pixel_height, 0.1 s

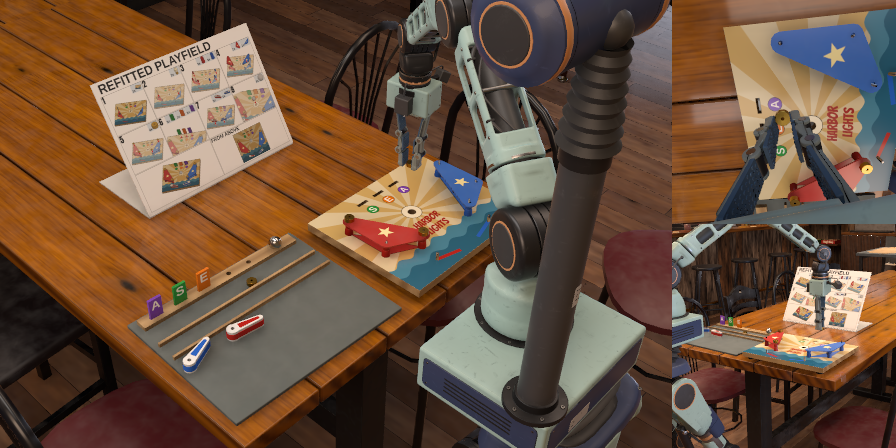R 157 1031 1562, 0 100 0, 83 0 -56, 19. Base. Camera 1154, 0 61 79, 100 0 0

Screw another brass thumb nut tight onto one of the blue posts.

R424150122500486500494 B500500500
